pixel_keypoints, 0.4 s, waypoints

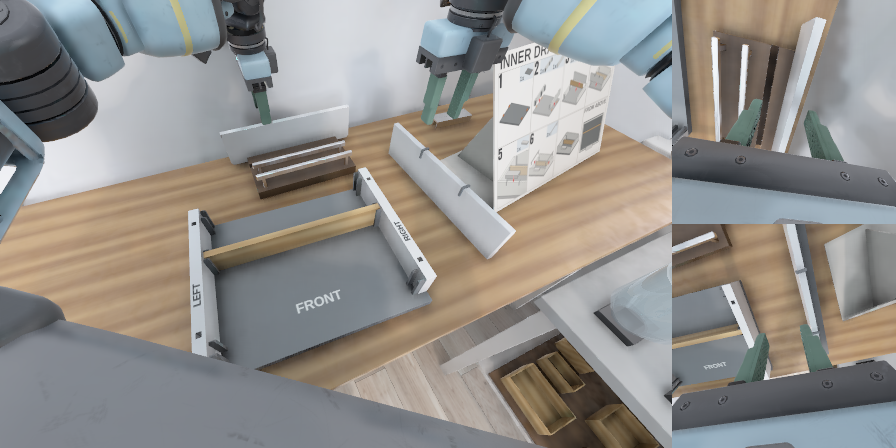R 172 -183 423, 0 61 79, 94 -27 21, 40. L -160 -248 564, -3 56 83, -38 -78 51, 53. Base. Head 13 53. Camera 439, 0 -61 -79

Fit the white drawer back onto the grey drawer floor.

R634197499 L414241523423316519431344522 B500500500
